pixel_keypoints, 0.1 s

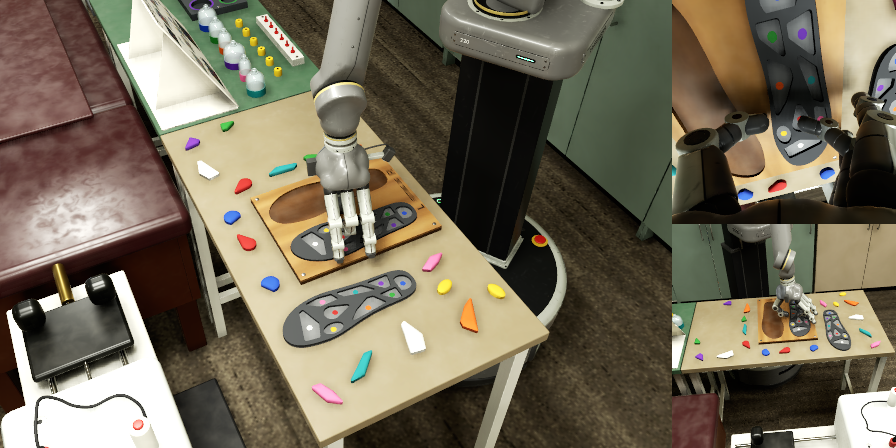R 16 -9 1337, 4 77 64, 19 62 -76, 35, tips 0 -31 158, 30 96 176, 0 28 161, -30 95 176. Base. Camera 986, -1 -69 -72

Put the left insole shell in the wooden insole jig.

R505414479504476482510504478t500499500i500512493m500501500r500513493 B500500500
